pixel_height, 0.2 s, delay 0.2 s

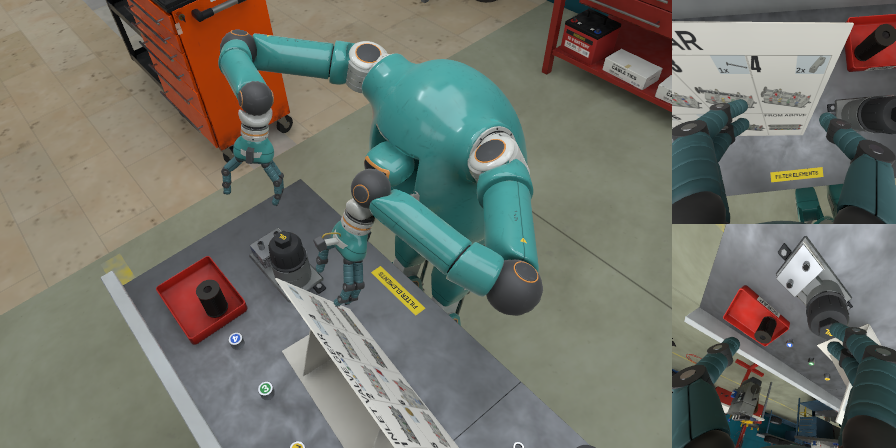R -306 944 933, -22 94 -25, 97 19 -15, 100, tips 0 -59 145, 12 58 147, -12 58 147. L -118 955 672, -41 88 -23, -48 0 87, 79, tips 0 49 145, 12 -47 147, -12 -48 146. Base. Camera 1202, -9 75 65, 99 11 0

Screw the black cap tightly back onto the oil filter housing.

done
